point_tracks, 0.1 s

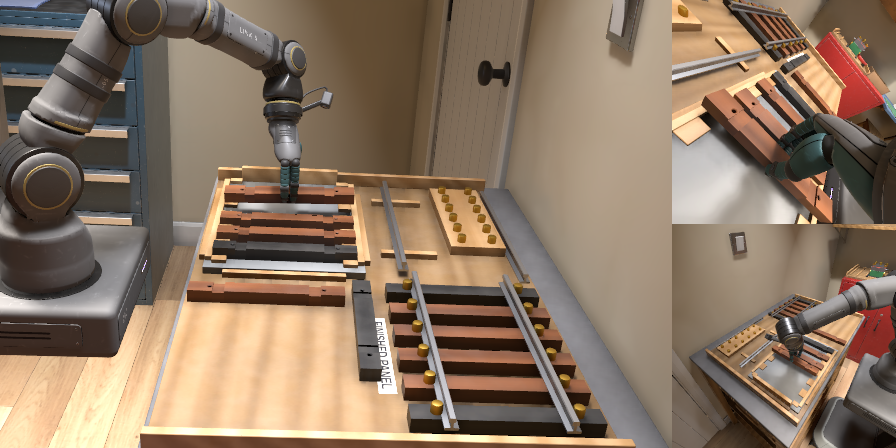R -78 -59 1330, -4 84 54, 5 54 -84, 21, tips 13 23 106, 18 57 107, 4 57 108. Base. Camera 578, 6 -91 -41
0: (289.5, 124.7, 1.265)
1: (289.1, 182.6, 1.347)
2: (289.0, 194.8, 1.312)
3: (0.013, 0.023, 0.106)
4: (0.018, 0.057, 0.107)
5: (0.004, 0.057, 0.108)
base: (0.000, 0.000, 0.000)

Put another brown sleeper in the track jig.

0: (289.5, 128.9, 1.271)
1: (289.2, 188.2, 1.347)
2: (289.2, 196.2, 1.325)
3: (0.013, 0.039, 0.102)
4: (0.018, 0.051, 0.106)
5: (0.004, 0.049, 0.105)
